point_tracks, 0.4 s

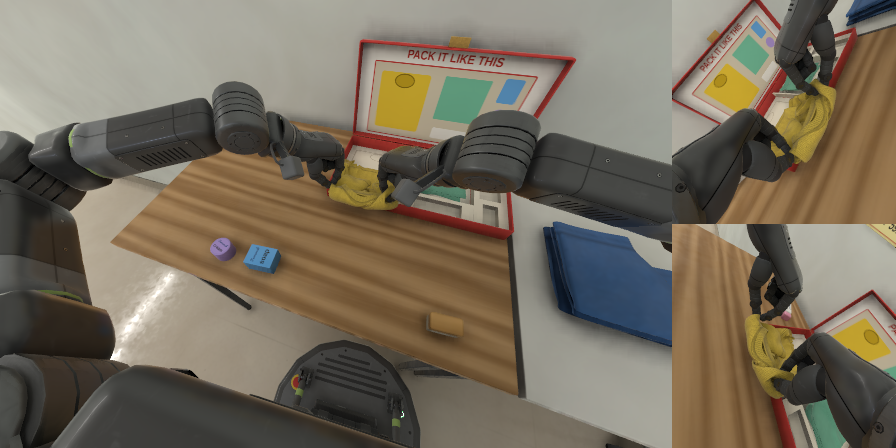R 108 -61 462, -2 46 89, -50 -77 39, 0, tips 16 40 123, 16 56 125, 7 45 63, -10 43 56, -22 42 51. L -12 -93 490, 12 49 86, -83 53 -19, 0, tips 16 -41 123, 17 -55 124, 7 -45 63, -10 -43 56, -22 -42 51. Base. Camera 455, -4 -55 -83
0: (404.4, 149.5, 0.356)
1: (390.4, 196.9, 0.458)
2: (384.7, 190.0, 0.466)
3: (0.016, 0.040, 0.123)
4: (0.016, 0.056, 0.125)
5: (0.007, 0.045, 0.063)
6: (-0.010, 0.043, 0.056)
7: (-0.022, 0.042, 0.051)
10: (319.2, 135.1, 0.387)
11: (325.6, 182.9, 0.489)
12: (333.1, 178.3, 0.492)
13: (0.016, -0.041, 0.123)
14: (0.017, -0.055, 0.124)
15: (0.007, -0.045, 0.063)
16: (-0.010, -0.043, 0.056)
17: (-0.022, -0.042, 0.051)
base: (0.000, 0.000, 0.000)

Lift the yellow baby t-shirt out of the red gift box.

0: (395.2, 176.4, 0.352)
1: (384.4, 219.7, 0.452)
2: (378.1, 212.7, 0.461)
3: (0.019, 0.068, 0.110)
4: (0.022, 0.028, 0.111)
10: (312.8, 159.3, 0.383)
11: (318.9, 203.5, 0.483)
12: (327.1, 199.6, 0.487)
13: (0.019, -0.066, 0.111)
14: (0.022, -0.028, 0.110)
17: (-0.021, -0.042, 0.051)
